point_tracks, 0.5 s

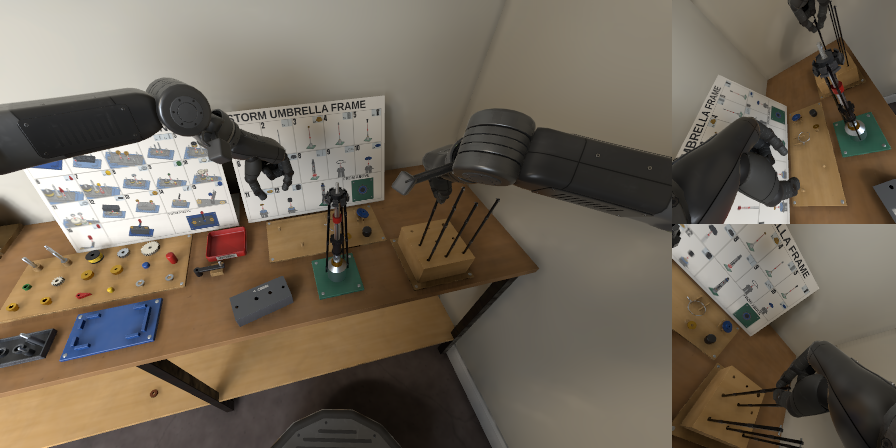R 203 -57 532, 29 54 79, -19 -77 60, 0, tips 15 40 124, 16 54 126, 7 44 67, -10 41 60, -22 40 54. L -129 -71 563, 1 67 74, -83 41 -37, 20, tips 15 -22 124, 15 -71 125, 6 -44 75, -10 -40 66, -21 -39 59. Base. Head 1 44. Camera 594, 0 -67 -74
0: (438.9, 147.6, 0.437)
1: (440.6, 197.8, 0.526)
2: (436.2, 190.6, 0.538)
3: (0.015, 0.040, 0.124)
4: (0.016, 0.054, 0.126)
5: (0.007, 0.044, 0.067)
6: (-0.010, 0.041, 0.060)
7: (-0.022, 0.040, 0.054)
10: (260.8, 136.2, 0.474)
11: (263.9, 192.2, 0.556)
12: (281.7, 185.0, 0.571)
13: (0.015, -0.022, 0.124)
14: (0.015, -0.071, 0.125)
15: (0.006, -0.044, 0.075)
16: (-0.010, -0.040, 0.066)
17: (-0.021, -0.039, 0.059)
base: (0.000, 0.000, 0.000)
head: (0.019, 0.766)

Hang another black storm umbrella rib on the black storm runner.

0: (448.2, 118.1, 0.400)
1: (448.3, 177.5, 0.489)
2: (443.4, 170.2, 0.501)
3: (0.016, 0.046, 0.122)
4: (0.017, 0.048, 0.124)
5: (0.006, 0.044, 0.067)
7: (-0.021, 0.040, 0.054)
10: (260.9, 136.2, 0.474)
11: (263.9, 192.2, 0.556)
12: (281.8, 185.0, 0.570)
13: (0.015, -0.021, 0.125)
15: (0.006, -0.043, 0.074)
16: (-0.010, -0.041, 0.067)
head: (0.017, 0.765)
